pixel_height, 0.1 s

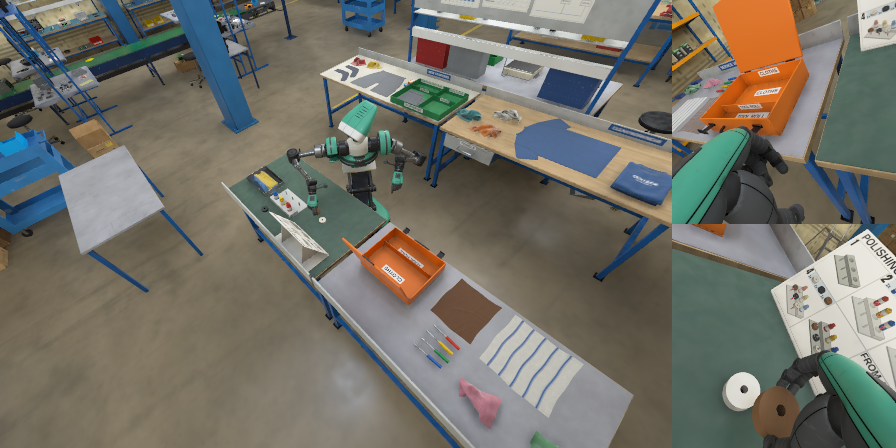R -330 1565 1404, 0 100 0, -7 0 -100, 49, tips 13 15 124, 24 79 126, 7 79 125, -10 43 56, -22 41 51. L 242 1473 1468, -19 98 -7, 13 9 99, 23, tips 15 -21 124, 15 -73 125, 6 -43 74, -10 -40 66, -21 -39 60. Base. Camera 1656, -9 78 62, 99 12 0

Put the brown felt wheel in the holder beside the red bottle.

R314208091500500500485t501513498i499493499m500494499r500499501l501500501 L391189183500500500499t500500500i500500500m500500500r500500499l500500499 B500500500
